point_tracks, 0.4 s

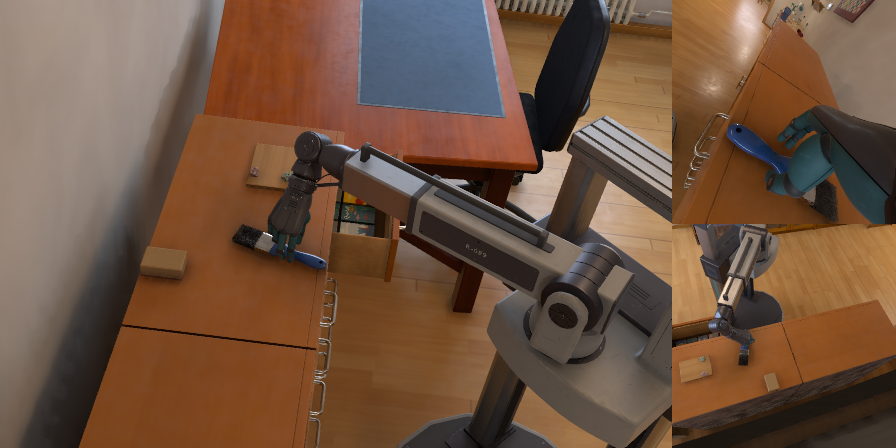R -97 53 1845, -10 72 69, -39 61 -69, 44, tips 15 17 122, 24 76 123, 6 76 123, -9 31 78, -18 32 70. Camera 1360, 9 -71 -70
0: (295.2, 207.6, 1.762)
1: (297.5, 238.0, 1.867)
2: (285.4, 256.2, 1.823)
3: (0.015, 0.017, 0.122)
4: (0.024, 0.076, 0.123)
5: (0.006, 0.076, 0.123)
6: (-0.009, 0.031, 0.078)
7: (-0.018, 0.032, 0.070)

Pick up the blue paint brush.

0: (294.7, 212.7, 1.774)
1: (296.8, 243.6, 1.877)
2: (285.7, 260.4, 1.836)
3: (0.015, 0.019, 0.122)
4: (0.024, 0.074, 0.123)
5: (0.006, 0.074, 0.123)
7: (-0.018, 0.032, 0.071)
